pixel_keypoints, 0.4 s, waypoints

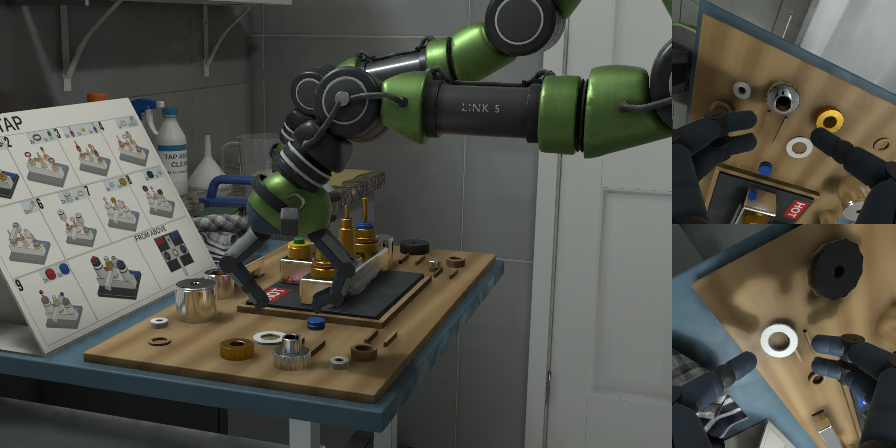R -54 12 1565, 12 99 4, 76 -7 -65, 48, tips 0 -33 130, 12 32 130, -12 32 131. L -50 94 1042, 0 98 21, -100 -1 4, 47, tips 0 32 130, 12 -32 131, -12 -31 130. Base. Camera 379, 0 -98 -21

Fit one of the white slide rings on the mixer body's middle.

R458402500t500500500i500500500m500500500 L450476491418636490483637492t500500500i500500500m500500500
